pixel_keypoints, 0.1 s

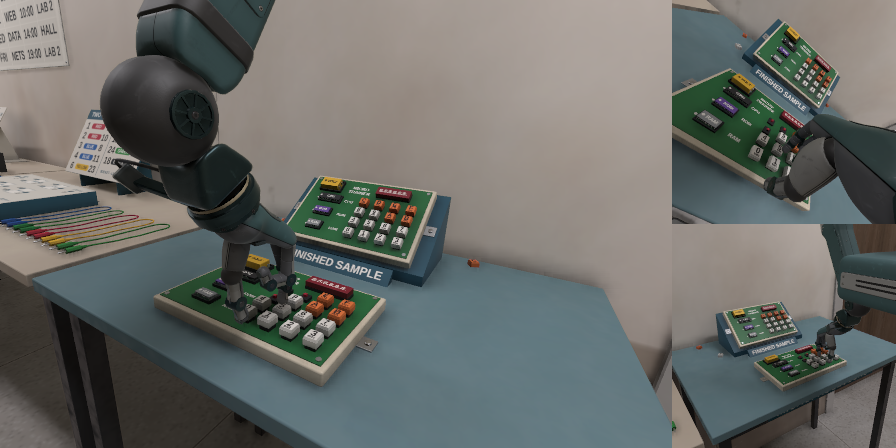R -91 95 395, -11 96 28, 60 -16 78, 27, tips 15 22 124, 14 84 126, 7 43 74. Base. Camera 272, 5 -96 -29

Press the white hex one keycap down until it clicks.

R431479471400629490431616472t500500500i501489499m500500500 B500500500
